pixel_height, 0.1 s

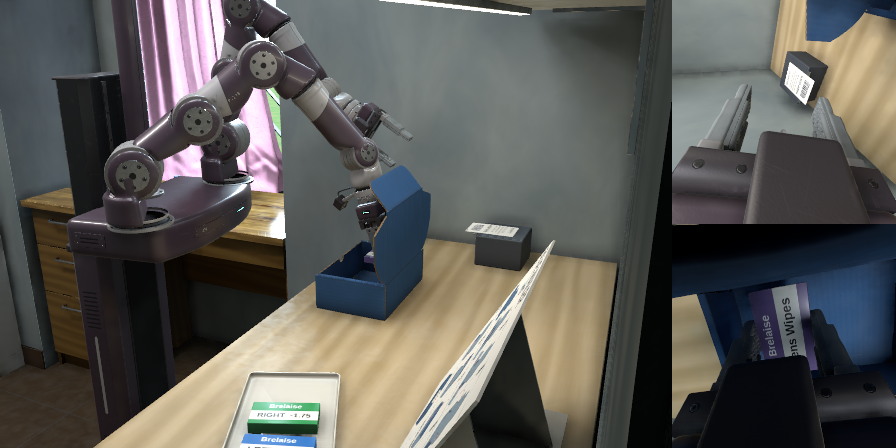R 107 455 1244, 28 95 -13, -43 0 -90, 54. L 141 258 1413, 76 54 -35, -49 84 22, 65. Base. Camera 535, 0 30 96, 100 2 0

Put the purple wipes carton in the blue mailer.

R390272037501500499490 L397148277500500500500 B500500500
